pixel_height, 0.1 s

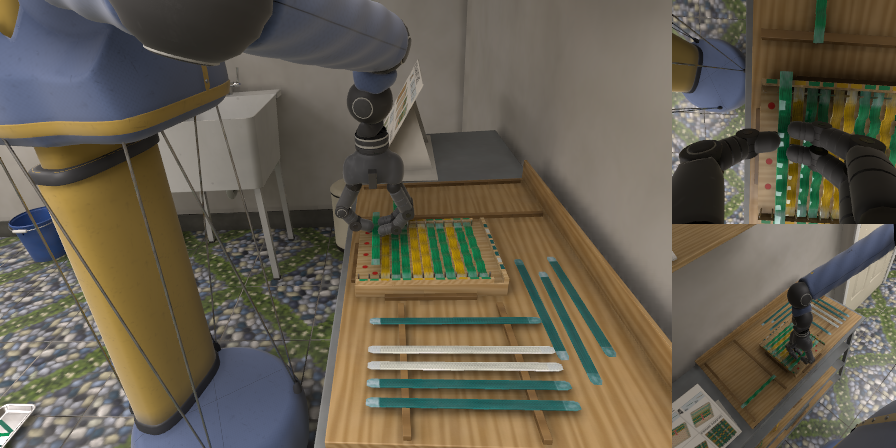R 43 434 797, 0 99 11, 99 1 -10, 7, tips 0 -16 158, 15 14 160, -15 14 160. Base. Camera 499, -4 46 89, 100 9 0

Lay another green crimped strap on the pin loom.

R375234059500501501493t500505497i500497498m500496498 B500500500
